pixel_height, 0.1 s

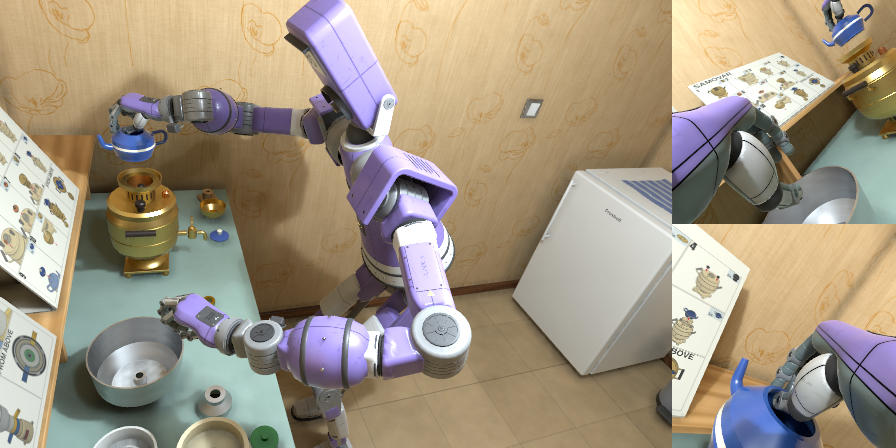R -459 535 1076, -57 81 9, -80 -58 13, 0, tips 14 40 124, 22 54 125, 5 55 124, -11 43 56. L -197 707 630, -58 77 28, 69 64 -34, 34, tips 15 -23 124, 24 -71 125, 6 -71 125, -10 -40 66. Base. Camera 909, 9 56 83, 99 -16 0

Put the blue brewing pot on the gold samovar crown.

R122133375501519499500t503524489i498490496m500490495r500500500 L177323202500500500499t500500500i500500500m500499500r500500500 B500500500
